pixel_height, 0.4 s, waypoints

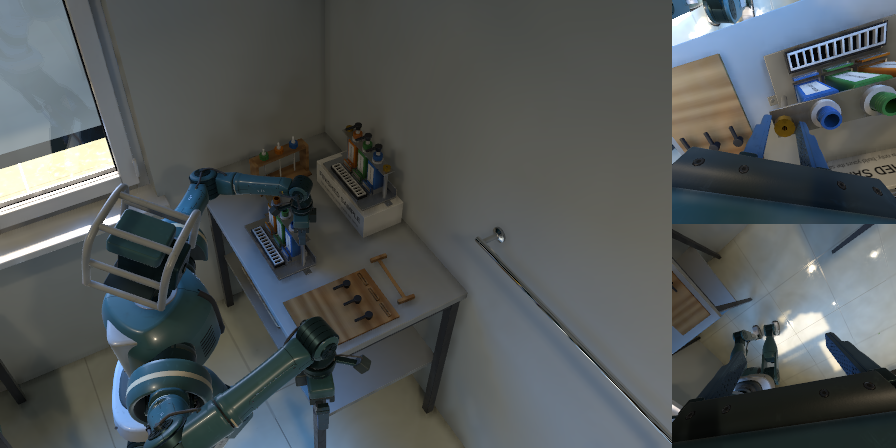R -23 1168 641, 0 100 0, 16 0 -99, 110. L -92 1492 1382, 0 100 0, -1 0 100, 35. Base. Camera 1640, 1 72 69, 100 -1 0

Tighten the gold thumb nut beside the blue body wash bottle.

L302235148500397499500 B500500500
